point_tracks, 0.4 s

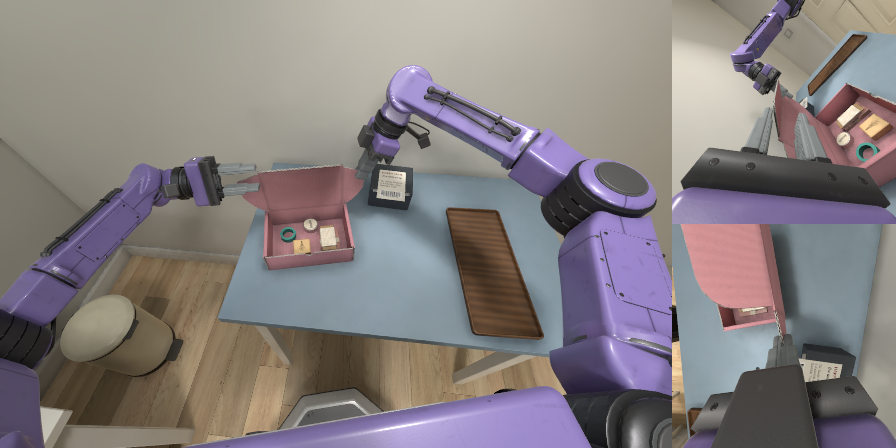R 62 -124 669, -35 59 72, -13 -80 59, 2. L -182 -99 597, 99 -9 8, 4 87 49, 33. Base. Head -8 53. Camera 634, 0 -60 -80
0: (384.6, 130.3, 0.582)
1: (361.5, 174.9, 0.663)
2: (359.8, 168.6, 0.676)
10: (193.4, 181.4, 0.587)
11: (253.1, 188.4, 0.610)
12: (248.4, 164.9, 0.584)
base: (0.000, 0.000, 0.000)
head: (-0.139, 0.926)

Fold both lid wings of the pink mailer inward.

0: (384.5, 130.4, 0.582)
1: (361.3, 174.7, 0.663)
2: (359.8, 168.9, 0.675)
10: (167.0, 157.1, 0.568)
11: (224.5, 185.2, 0.597)
12: (225.0, 164.3, 0.563)
